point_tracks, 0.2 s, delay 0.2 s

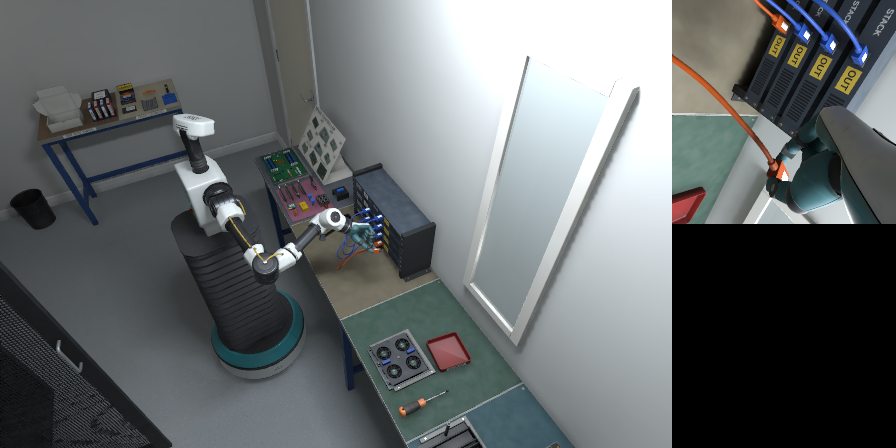R 148 101 1745, 67 73 -11, 44 -28 85, 8, tips 15 30 125, 15 60 126, 7 45 63, -11 43 56, -22 42 51. Base. Camera 1564, -6 -71 -70
0: (351.5, 226.1, 1.758)
1: (370.3, 249.0, 1.733)
2: (372.8, 246.8, 1.757)
3: (0.015, 0.030, 0.125)
4: (0.015, 0.060, 0.126)
5: (0.007, 0.045, 0.063)
6: (-0.011, 0.043, 0.056)
7: (-0.022, 0.042, 0.051)
base: (0.000, 0.000, 0.000)

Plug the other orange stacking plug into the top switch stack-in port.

0: (338.7, 210.5, 1.785)
1: (360.7, 229.3, 1.792)
2: (361.1, 227.5, 1.810)
3: (0.017, 0.050, 0.119)
4: (0.018, 0.040, 0.119)
6: (-0.011, 0.044, 0.056)
7: (-0.021, 0.041, 0.051)
